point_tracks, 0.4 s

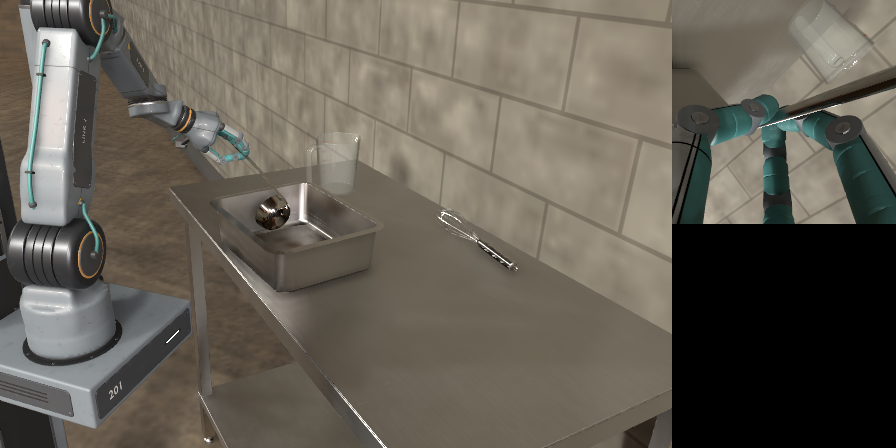R -222 -177 1475, 71 34 62, 36 -93 8, 0, tips 0 -13 146, -1 1 143, -9 -4 145. Camera 604, 2 -92 -40
0: (199.1, 126.9, 1.401)
1: (240.2, 152.5, 1.474)
2: (243.4, 144.7, 1.476)
3: (0.000, -0.013, 0.146)
4: (-0.001, 0.001, 0.143)
5: (-0.009, -0.004, 0.145)

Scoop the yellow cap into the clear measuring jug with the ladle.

0: (204.3, 118.8, 1.373)
1: (240.6, 152.0, 1.453)
2: (250.9, 130.4, 1.454)
3: (-0.002, 0.022, 0.119)
4: (-0.008, -0.021, 0.131)
5: (0.025, -0.023, 0.109)
